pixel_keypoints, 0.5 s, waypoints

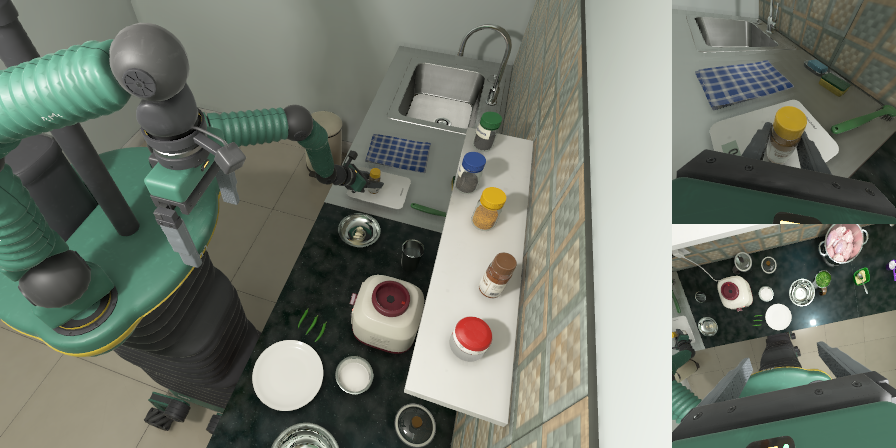R -183 2 623, 0 62 79, -30 75 -59, 110. L 149 -162 1587, 70 2 71, 52 67 -53, 42. Camera 1221, 0 -62 -79

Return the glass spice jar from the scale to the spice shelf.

R353413499396454499354553500 L517429500544444498533426502
